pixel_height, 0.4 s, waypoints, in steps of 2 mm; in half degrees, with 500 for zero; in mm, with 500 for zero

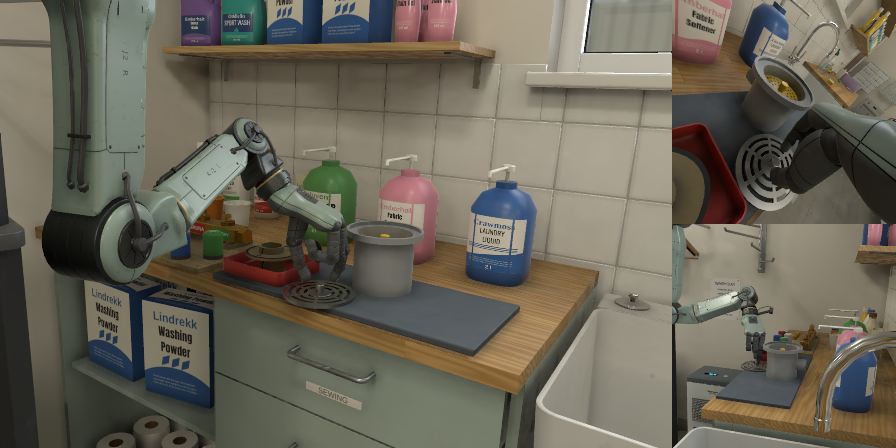R -17 310 944, 6 100 -1, 99 -6 -12, 17, tips 20 32 149, 20 83 150, 8 52 89, -14 49 80. Camera 1265, 1 23 97, 100 -4 0

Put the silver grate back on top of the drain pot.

R319280470500500500491t500507500i500495500m500500500r500500500
